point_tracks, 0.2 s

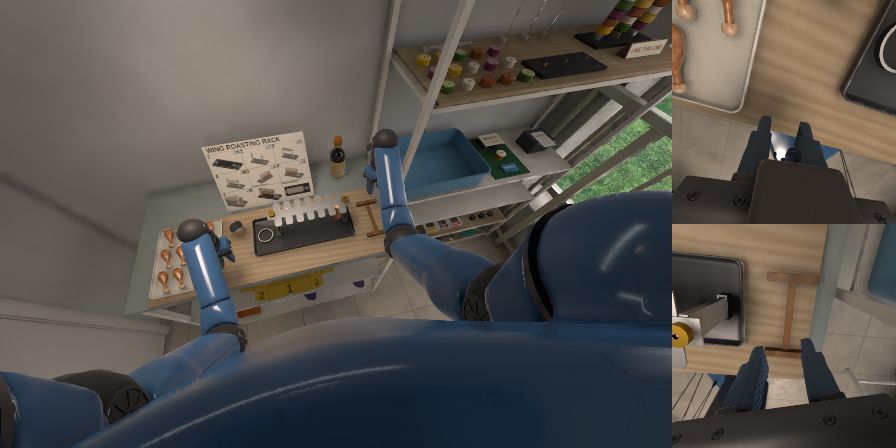R 151 -140 878, 0 50 86, 87 -43 25, 36. L -402 133 827, 1 50 87, 93 -32 18, 28. Base. Head -14 60. Camera 904, 0 -50 -87
0: (378.5, 165.1, 0.774)
1: (367.5, 190.2, 0.871)
2: (379.3, 184.6, 0.885)
10: (210.2, 245.6, 0.723)
11: (232.7, 256.6, 0.832)
12: (219.5, 261.2, 0.823)
base: (0.000, 0.000, 0.000)
head: (-0.244, 1.047)

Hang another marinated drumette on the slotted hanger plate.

10: (193.8, 254.3, 0.730)
11: (218.0, 264.0, 0.838)
12: (204.7, 268.9, 0.829)
